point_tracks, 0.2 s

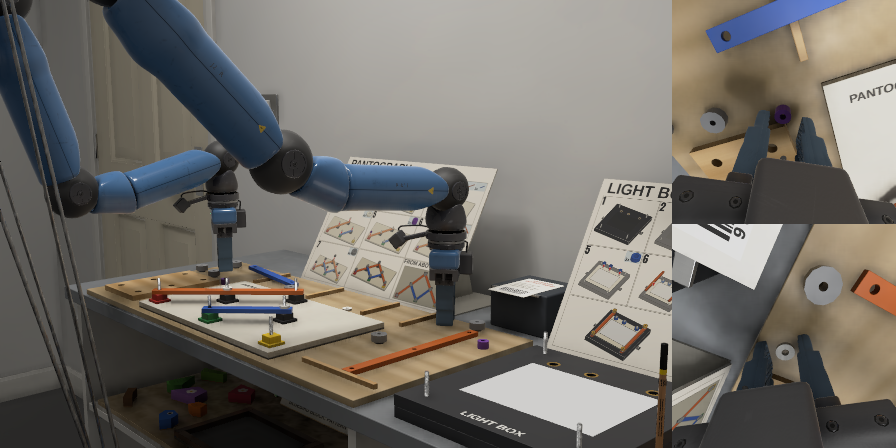R 191 161 1441, 1 99 16, -21 16 -96, 27. L -234 84 1742, 1 99 16, 18 16 -97, 28. Base. Camera 1248, -1 -99 -16
0: (445.1, 247.5, 1.422)
1: (445.6, 311.4, 1.464)
2: (443.4, 318.6, 1.418)
10: (222.1, 206.7, 1.723)
11: (224.9, 265.3, 1.719)
12: (223.6, 260.5, 1.766)
base: (0.000, 0.000, 0.000)

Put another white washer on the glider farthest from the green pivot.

0: (445.2, 247.6, 1.422)
1: (445.1, 313.5, 1.451)
2: (444.1, 316.6, 1.432)
